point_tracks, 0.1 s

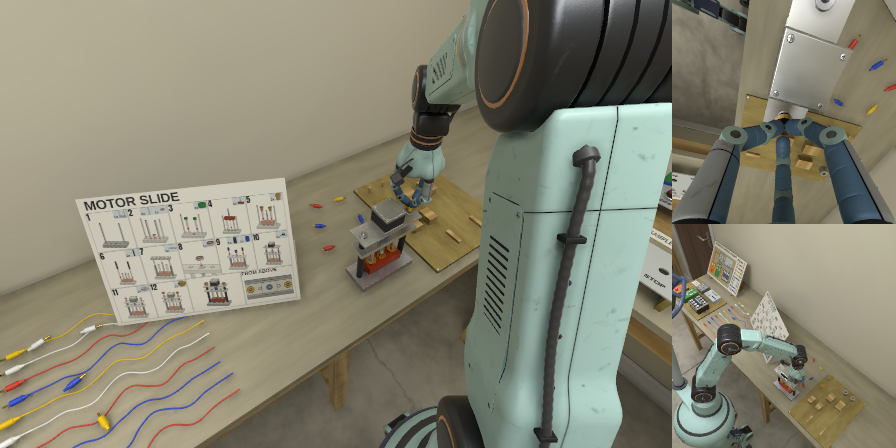R 170 -55 713, 1 67 74, -34 -69 64, 8, tips 0 -9 145, 9 5 145, -15 8 146. Base. Camera 696, 0 -67 -74
0: (421.1, 154.0, 0.625)
1: (413.9, 202.8, 0.704)
2: (407.6, 194.7, 0.722)
3: (0.000, -0.009, 0.145)
4: (0.009, 0.005, 0.145)
5: (-0.015, 0.008, 0.146)
base: (0.000, 0.000, 0.000)

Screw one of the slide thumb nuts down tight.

0: (420.1, 158.2, 0.632)
1: (409.8, 207.7, 0.708)
2: (409.7, 196.3, 0.733)
3: (0.000, -0.017, 0.150)
4: (0.010, 0.006, 0.147)
5: (-0.019, 0.009, 0.150)
